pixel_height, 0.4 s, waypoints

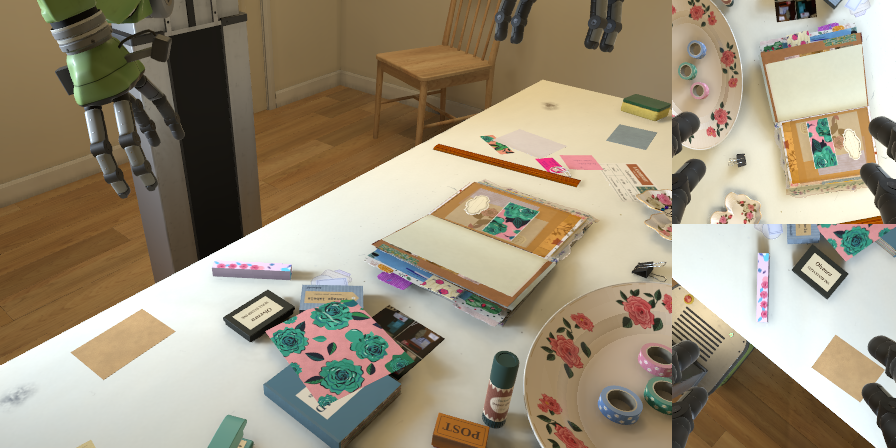R -235 320 666, 30 95 3, -2 4 -100, 114, tips 18 -65 147, 18 65 147, -18 65 147, -18 -65 147. L 280 191 759, -12 96 -26, -62 13 78, 114, tips 18 65 147, 18 -65 147, -18 -65 147, -18 65 147. Camera 541, 0 53 85, 100 0 0

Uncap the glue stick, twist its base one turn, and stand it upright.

R147155221500504498475t500510500i500482500m500482500r500518500 L552034351501497505475t500490500i500517500m500517500r500483500
